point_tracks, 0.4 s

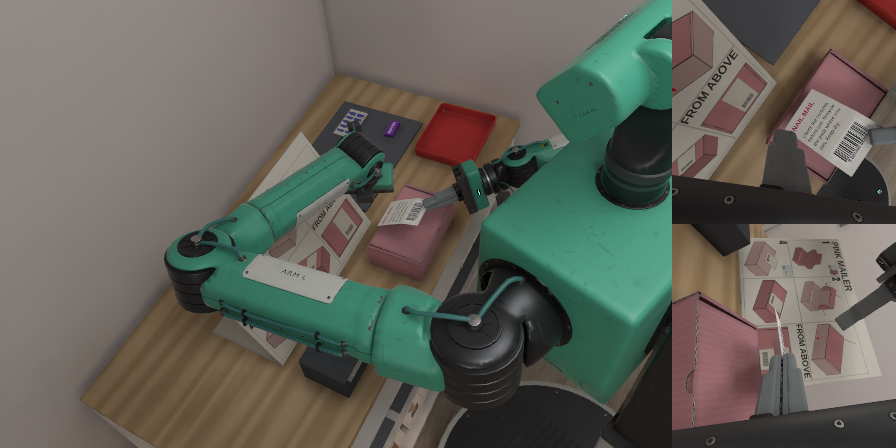R 204 -43 1368, -91 38 14, -38 -66 -65, 0. L 71 -62 1324, 14 29 95, 99 -3 -14, 0. Base. Camera 1232, -14 -60 -79
0: (480.1, 181.8, 1.350)
1: (429.5, 206.4, 1.374)
2: (426.9, 200.1, 1.361)
10: (362.8, 173.5, 1.211)
11: (373.2, 193.8, 1.323)
12: (363.8, 194.1, 1.326)
base: (0.000, 0.000, 0.000)

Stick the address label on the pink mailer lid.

0: (486.6, 168.1, 1.374)
1: (436.5, 192.2, 1.396)
2: (434.1, 185.9, 1.383)
10: (362.9, 173.4, 1.211)
11: (373.3, 193.7, 1.323)
12: (363.9, 194.0, 1.326)
